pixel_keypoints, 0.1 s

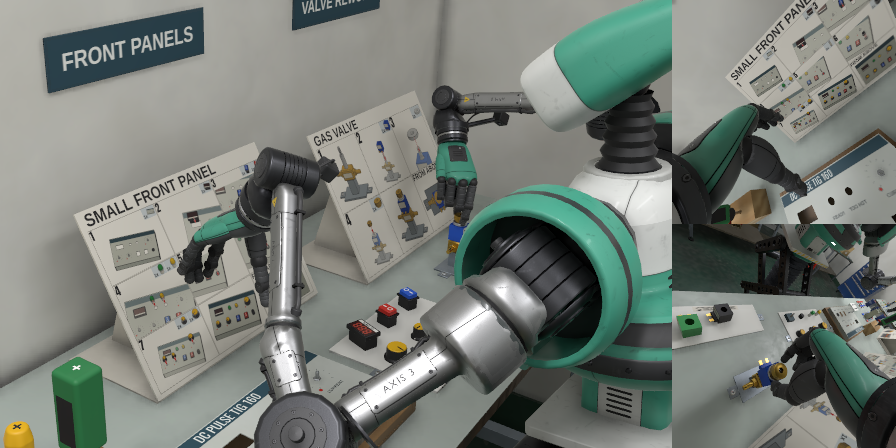R 242 -19 1700, -4 92 40, 9 40 -91, 19, tips 15 23 124, 15 71 125, 7 44 73, -10 40 64, -22 40 57. L -139 83 1199, -4 91 41, 78 28 -56, 96, tips 15 12 123, 21 -106 124, 4 -106 125, -13 -107 122, -28 -104 102. Base. Camera 779, 4 -91 -41

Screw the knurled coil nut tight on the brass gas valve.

R628397500615478500631490500t500500500i500499500m499500501r500500501l500500501 L398468499429608500369568500 B500500500
